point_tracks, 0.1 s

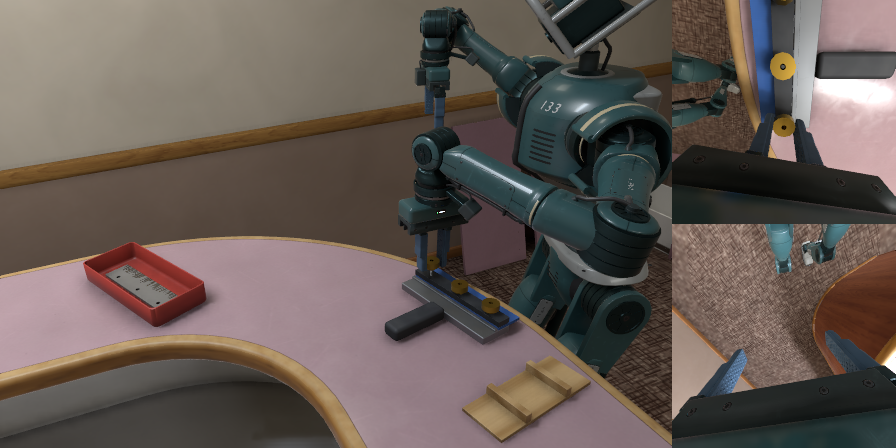R 234 -259 1399, 5 89 45, 5 45 -89, 110. L 169 65 1033, 4 89 45, -94 19 -29, 28. Base. Camera 590, -5 -89 -45
0: (434.2, 63.8, 1.345)
1: (427.7, 107.3, 1.457)
2: (438.3, 122.8, 1.341)
10: (433.1, 197.9, 0.978)
11: (418.5, 262.7, 1.026)
12: (442.7, 257.1, 1.040)
base: (0.000, 0.000, 0.000)

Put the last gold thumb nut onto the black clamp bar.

0: (434.3, 63.7, 1.345)
1: (427.7, 107.2, 1.457)
2: (438.4, 122.7, 1.341)
10: (433.0, 200.1, 0.980)
11: (419.7, 264.4, 1.028)
12: (441.4, 259.3, 1.041)
